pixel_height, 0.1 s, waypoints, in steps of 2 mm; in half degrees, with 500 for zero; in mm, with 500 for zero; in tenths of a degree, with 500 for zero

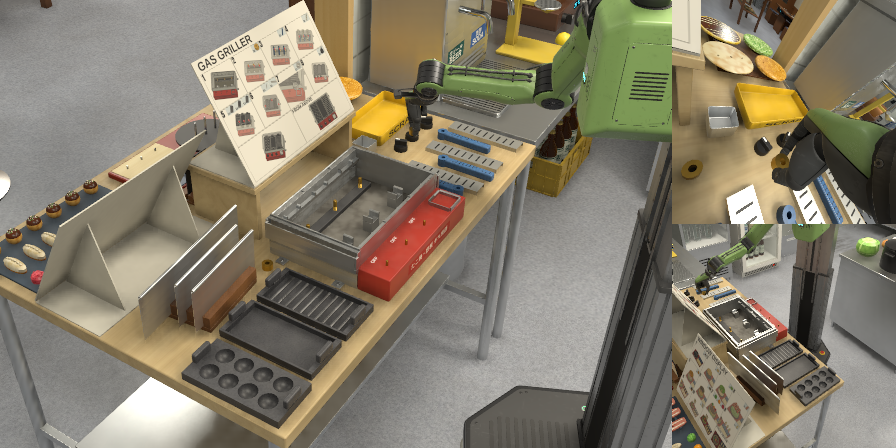R 205 1093 1877, 4 100 -1, -13 1 99, 10, tips 15 28 124, 15 63 125, 7 45 63, -10 43 56. Base. Camera 2008, 0 60 80, 100 0 0

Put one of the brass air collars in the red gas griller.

R420123462500519499490t502521493i503480493m500500500r500500500 B500500500
